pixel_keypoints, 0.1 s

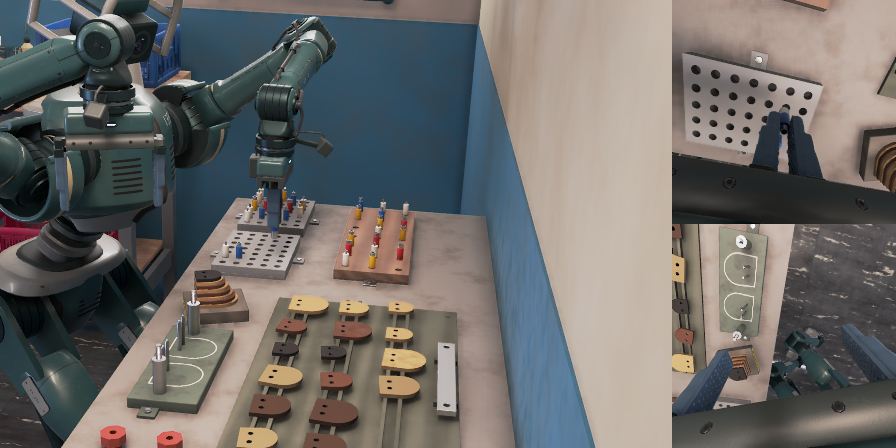R -299 -34 1234, -4 94 33, -96 5 -28, 110. L -109 -9 1636, -4 94 34, -11 34 -94, 10. Base. Camera 640, 4 -94 -33

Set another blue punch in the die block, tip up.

R273329500 L432412502430513503431505500 B500500500
